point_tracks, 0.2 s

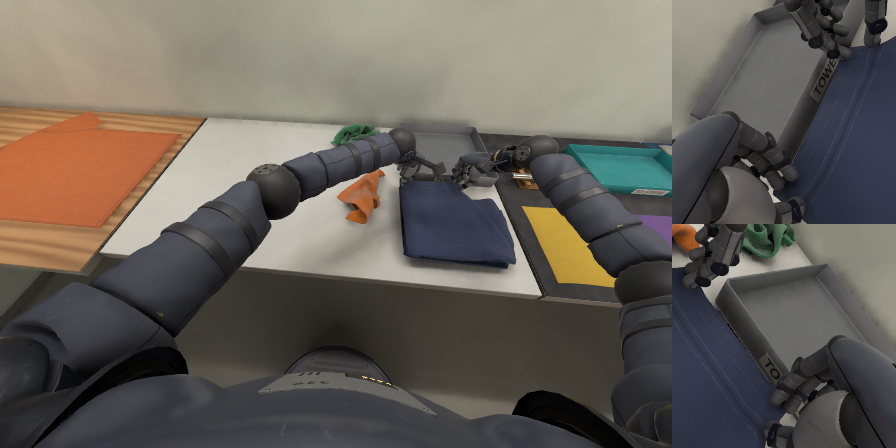R 390 -129 706, 0 55 84, -33 -79 52, 14, tips 15 33 124, 21 61 126, 4 61 125, -12 62 121, -28 64 109. L 225 -139 714, 0 52 85, -65 65 -39, 14, tips 15 -32 125, 21 -61 125, 4 -61 125, -13 -62 121, -27 -64 109. Base. Head 6 54. Camera 563, 0 -58 -81
0: (479.0, 151.1, 0.606)
1: (461.9, 185.9, 0.698)
2: (455.4, 178.5, 0.715)
3: (0.015, 0.033, 0.124)
4: (0.021, 0.061, 0.126)
5: (0.004, 0.061, 0.125)
6: (-0.012, 0.062, 0.121)
7: (-0.028, 0.064, 0.109)
10: (417.3, 149.1, 0.612)
11: (402.7, 182.3, 0.708)
12: (408.4, 176.3, 0.721)
13: (0.015, -0.032, 0.125)
14: (0.021, -0.061, 0.125)
15: (0.004, -0.061, 0.125)
16: (-0.013, -0.062, 0.121)
17: (-0.027, -0.064, 0.109)
base: (0.000, 0.000, 0.000)
head: (0.099, 0.948)

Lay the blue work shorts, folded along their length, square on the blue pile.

0: (476.8, 153.1, 0.616)
1: (460.6, 187.7, 0.705)
2: (454.1, 180.6, 0.723)
3: (0.015, 0.032, 0.124)
5: (0.004, 0.062, 0.125)
7: (-0.027, 0.064, 0.109)
10: (416.5, 150.5, 0.623)
11: (402.3, 184.0, 0.716)
12: (407.9, 178.2, 0.730)
17: (-0.027, -0.065, 0.109)
